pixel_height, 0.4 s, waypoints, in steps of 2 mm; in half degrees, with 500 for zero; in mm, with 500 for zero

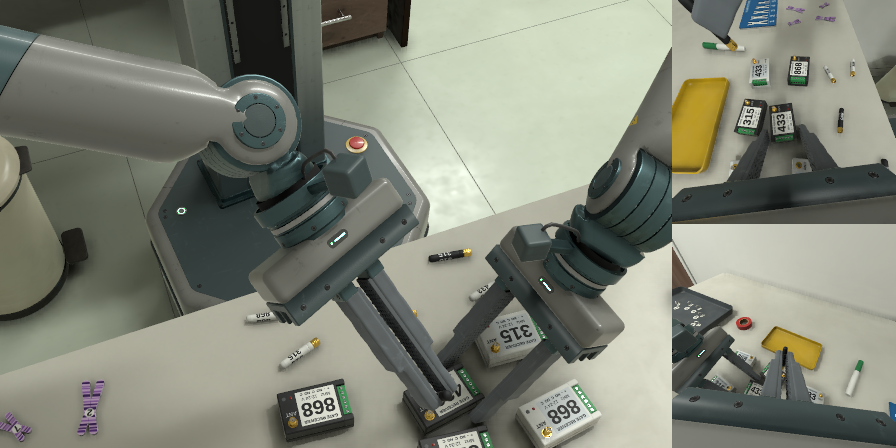R 74 616 282, 57 62 -54, -73 8 -68, 7. L 126 762 352, -50 82 -28, -48 0 88, 56. Camera 1582, -1 81 59, 100 1 0

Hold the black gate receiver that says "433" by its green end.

R431386483500500500493 L464382411500500500478
